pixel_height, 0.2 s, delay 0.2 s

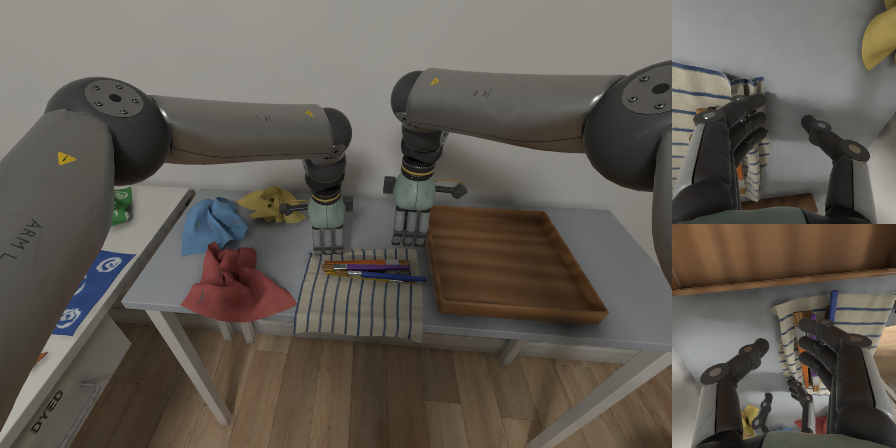R 149 471 518, 0 100 0, -10 0 -100, 34, tips 0 -27 145, 23 25 146, 0 25 147, -23 25 146. L -18 523 553, 1 98 20, -4 -20 98, 39, tips 0 29 145, 23 -28 147, 0 -28 147, -23 -28 147. Base. Camera 549, 0 66 76, 100 0 0

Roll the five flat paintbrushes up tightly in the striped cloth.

R405230078500500500499t500500500i500500500m500500500r500500500 L328237024t500500500i500500500m500500500r500500500
